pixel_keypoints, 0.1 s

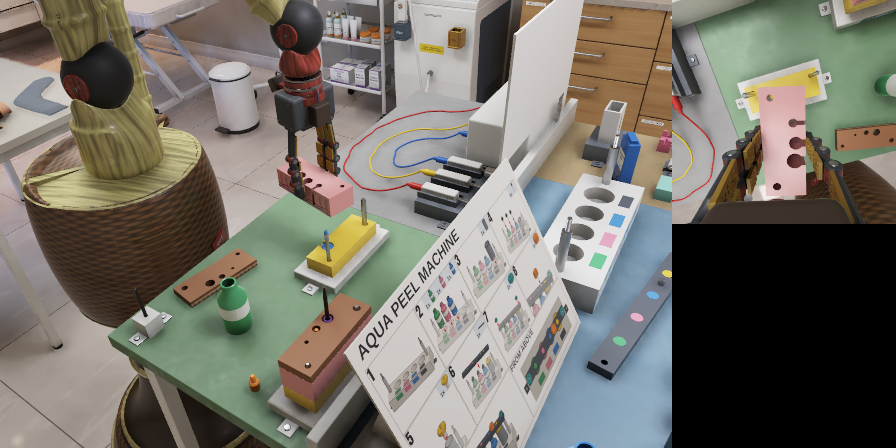R -41 -80 1025, 7 79 60, -74 44 -50, 55. Base. Camera 1569, -7 -80 -60

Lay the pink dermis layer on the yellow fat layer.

R475336482498420474465434494 B500500500
